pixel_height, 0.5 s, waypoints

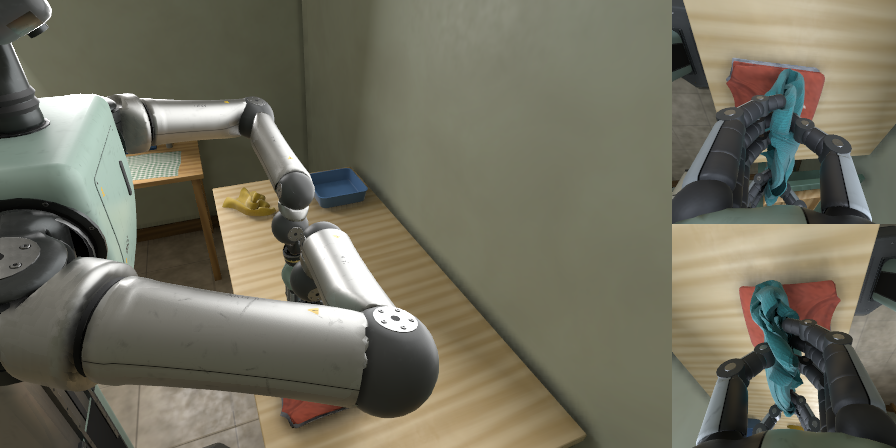R -18 691 521, 9 99 11, -93 13 -34, 5, tips 0 -8 143, 23 7 145, 0 14 147, -23 6 145. L -58 691 651, 15 99 -2, 93 -13 35, 4, tips 0 9 144, 23 -7 145, 0 -12 147, -23 -8 146. Base. Camera 897, 0 57 82, 100 0 0

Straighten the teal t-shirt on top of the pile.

R352330248498500505495t500512494i500495498m500488496r500497498 L331287246498500505496t500495499i500501499m500506498r500503499 B500500500
